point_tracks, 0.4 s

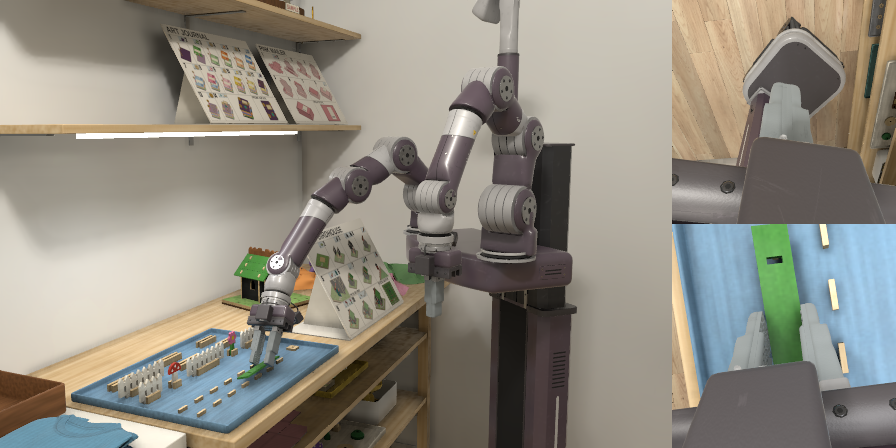R -165 302 1516, -18 88 -43, -91 2 42, 27. L 194 170 1343, 0 99 14, -75 -9 65, 0. Base. Camera 550, -1 -99 -14
0: (272.7, 308.1, 1.568)
1: (270.2, 359.1, 1.506)
2: (252.1, 357.9, 1.526)
10: (434.0, 249.2, 1.326)
11: (428.7, 308.1, 1.349)
12: (437.3, 309.9, 1.336)
base: (0.000, 0.000, 0.000)

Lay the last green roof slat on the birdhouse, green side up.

0: (287.6, 310.2, 1.552)
1: (280.4, 361.5, 1.496)
2: (272.2, 360.9, 1.504)
10: (434.3, 249.2, 1.325)
11: (428.9, 308.1, 1.349)
12: (437.5, 309.9, 1.336)
